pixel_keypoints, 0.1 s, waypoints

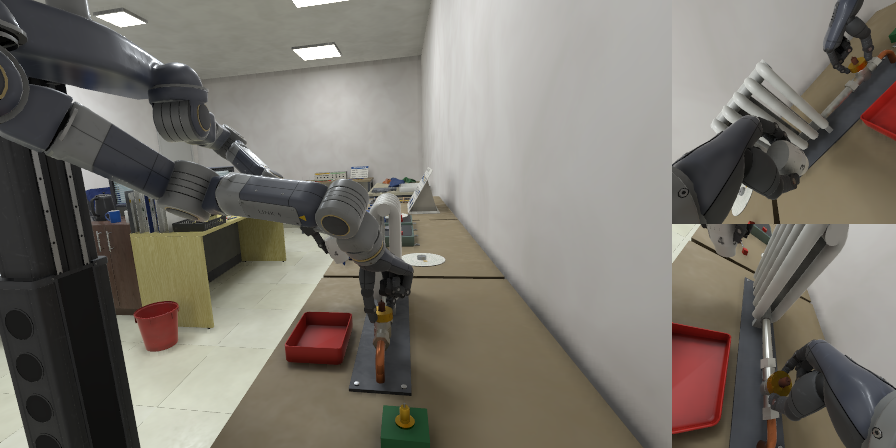R 85 159 650, 6 98 18, 65 -18 74, 20, tips 18 23 124, 14 71 125, 7 45 63, -10 43 56, -22 42 51. L 0 56 908, 39 90 19, -86 29 42, 40, tips 16 -19 124, 25 -74 126, 6 -73 125, -10 -43 56, -22 -42 51. Base. Camera 375, -6 -98 -19

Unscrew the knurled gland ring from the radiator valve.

R542534500542631509548624491t500516496i503483496m500499501r500500500l501498501 L481468499492534496507527503t503472492i498515497m500512496r500500500l501501501 B500500500
